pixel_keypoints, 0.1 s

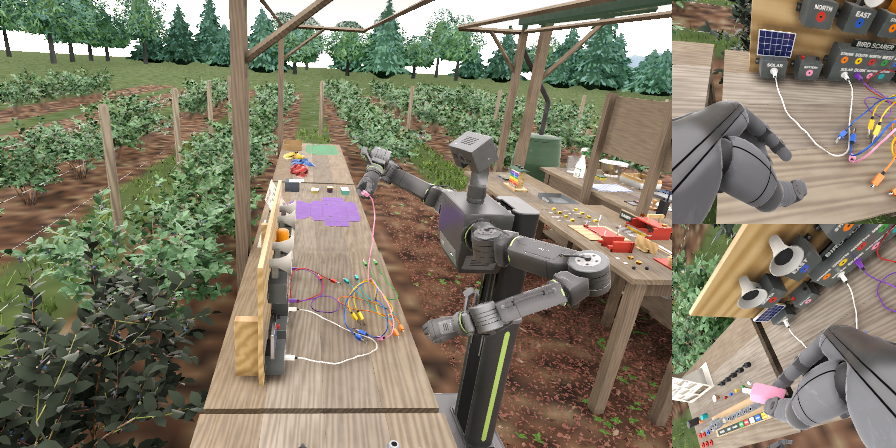R 101 -103 1478, 4 45 -89, -61 72 34, 2, tips 12 28 105, 13 47 106, 5 38 52, -9 36 47, -18 35 43. L 282 305 1275, -2 35 94, 98 -17 9, 12, tips 12 -22 104, 13 -56 105, 5 -37 62, -8 -34 55, -18 -32 50. Base. Camera 1739, 5 -93 -35

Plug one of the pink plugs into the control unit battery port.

R521458535524476538521480536t503523491i504477489m500500500r500499500l500500500 L605645500601651500589655500t500500500i500500500m500500500l500500500 B500500500
